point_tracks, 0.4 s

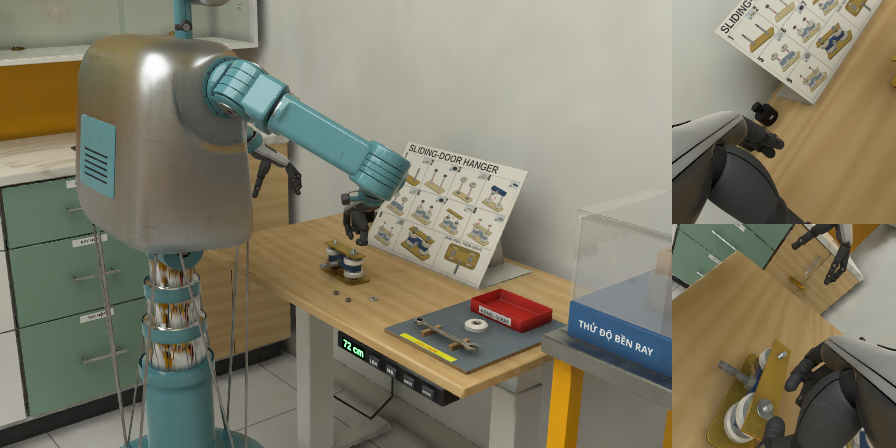R 47 47 1999, 0 95 30, -36 -28 89, 19, tips 17 23 106, 17 71 108, 6 44 74. L -160 -86 2256, 0 95 31, -96 9 -27, 96, tips 15 12 123, 21 -106 124, 4 -106 125. Base. Camera 749, 0 -95 -31
0: (355.1, 194.0, 1.963)
1: (357.8, 245.0, 1.981)
2: (351.5, 240.0, 2.017)
3: (0.017, 0.023, 0.106)
4: (0.017, 0.071, 0.108)
5: (0.006, 0.044, 0.074)
10: (274.5, 147.4, 2.219)
11: (254.3, 192.6, 2.240)
12: (296.4, 189.4, 2.272)
13: (0.015, 0.012, 0.123)
14: (0.021, -0.106, 0.124)
15: (0.004, -0.106, 0.125)
base: (0.000, 0.000, 0.000)

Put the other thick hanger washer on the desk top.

0: (354.2, 193.5, 1.966)
1: (357.0, 244.3, 1.985)
2: (350.7, 239.3, 2.020)
5: (0.007, 0.044, 0.074)
10: (274.4, 147.2, 2.219)
11: (254.2, 192.5, 2.240)
12: (296.3, 189.2, 2.271)
